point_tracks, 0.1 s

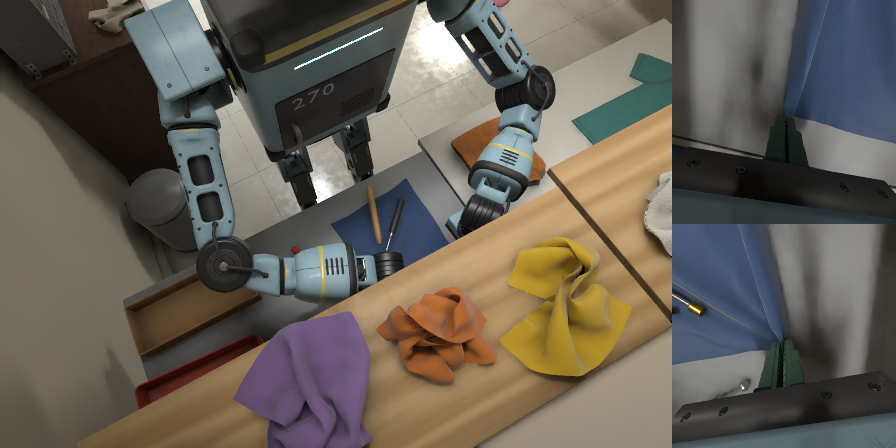R 115 177 1006, 7 39 92, 51 78 -37, 4. L 312 64 1037, 7 39 92, -50 -78 37, 2. Base. Camera 1045, -6 -37 -93
0: (384.6, 283.3, 0.896)
1: (379.7, 291.6, 1.010)
2: (385.2, 300.1, 1.002)
10: (470.6, 230.7, 0.926)
11: (457.0, 244.9, 1.041)
12: (462.3, 251.9, 1.033)
base: (0.000, 0.000, 0.000)

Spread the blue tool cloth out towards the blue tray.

0: (387.8, 288.5, 0.896)
1: (382.2, 295.6, 1.011)
2: (387.6, 304.8, 1.002)
10: (475.4, 239.4, 0.927)
11: (460.7, 251.8, 1.042)
12: (465.9, 259.4, 1.033)
